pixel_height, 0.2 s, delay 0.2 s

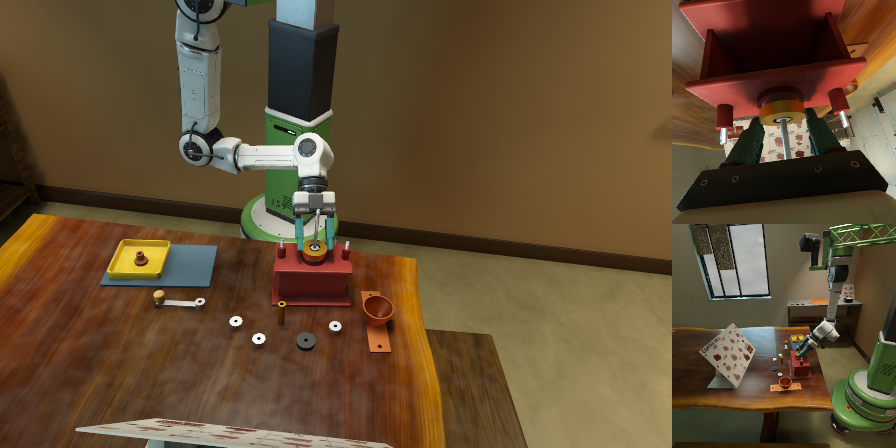R 23 663 767, 11 71 -69, 99 0 16, 58. Base. Camera 800, 7 61 79, 99 -11 0

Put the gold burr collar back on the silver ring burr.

R314244137500500500517 B500500500
